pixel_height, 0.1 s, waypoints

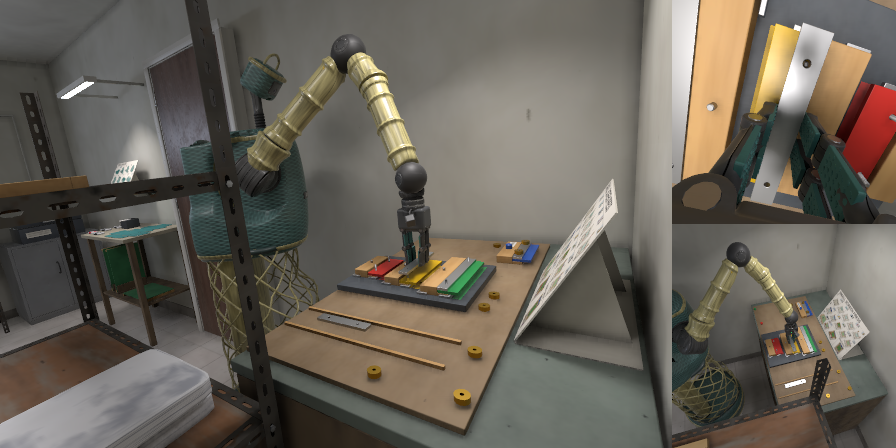R 199 316 969, 0 100 0, -80 0 60, 26. Camera 404, -2 19 98, 99 12 0

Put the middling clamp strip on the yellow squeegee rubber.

R416258084500501500474
